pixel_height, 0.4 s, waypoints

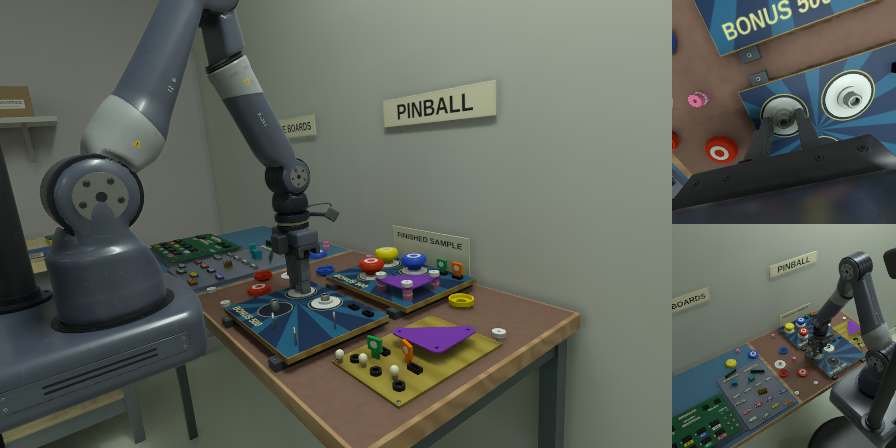R -99 285 784, 0 100 0, 58 0 -81, 33. Base. Camera 312, -2 21 98, 100 9 0

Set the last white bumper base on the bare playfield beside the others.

R298278040500500500508 B500500500
